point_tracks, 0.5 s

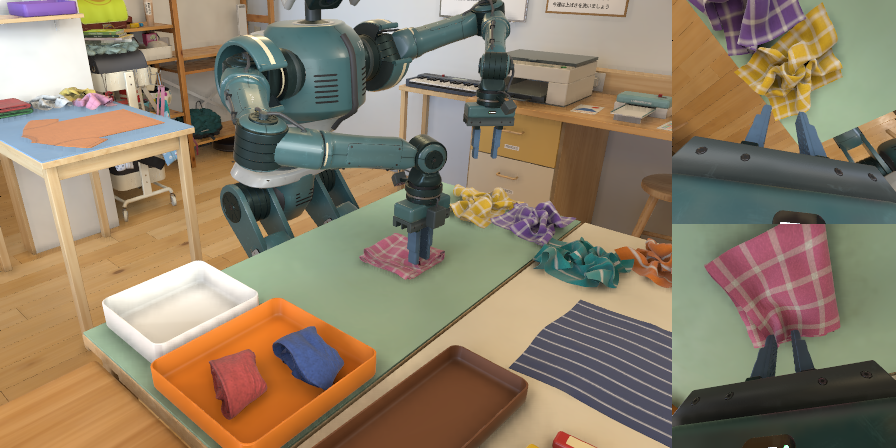R 164 61 1120, 0 90 43, 76 -28 58, 21. L 364 -174 1391, 0 91 42, -100 1 -2, 35. Base. Camera 565, -1 -91 -42
0: (421.9, 198.0, 1.069)
1: (411.1, 257.2, 1.108)
2: (425.2, 250.8, 1.132)
10: (489.2, 103.2, 1.340)
11: (472.4, 152.0, 1.390)
12: (494.7, 151.9, 1.391)
base: (0.000, 0.000, 0.000)

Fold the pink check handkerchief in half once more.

0: (421.7, 205.8, 1.076)
1: (411.2, 264.3, 1.116)
2: (424.8, 257.9, 1.139)
10: (489.2, 103.3, 1.340)
11: (472.4, 152.1, 1.390)
12: (494.8, 151.9, 1.391)
